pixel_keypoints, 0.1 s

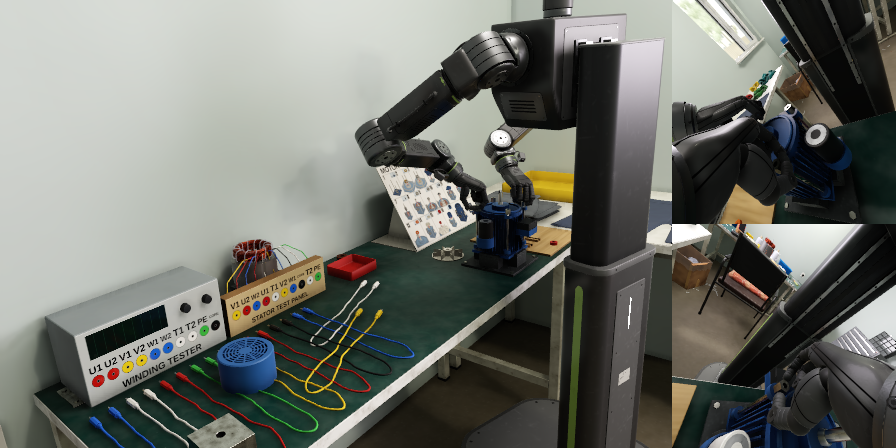R 539 -51 1574, 11 97 20, 29 16 -94, 10, tips 14 23 90, 14 55 92, 6 37 62, -8 33 56, -18 32 50. L 404 -38 1572, 18 95 27, -96 12 24, 0, tips 16 -33 90, 17 -40 91, 6 -38 52, -9 -36 47, -18 -35 43. Base. Camera 627, -8 -95 -29

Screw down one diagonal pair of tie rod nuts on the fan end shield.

R683410501681471503689473498t500500500i500500500m500500500r500500500l500500500 L634417504635478504642477504t499501498i499494499m500501505r500502505l500501502 B500500500
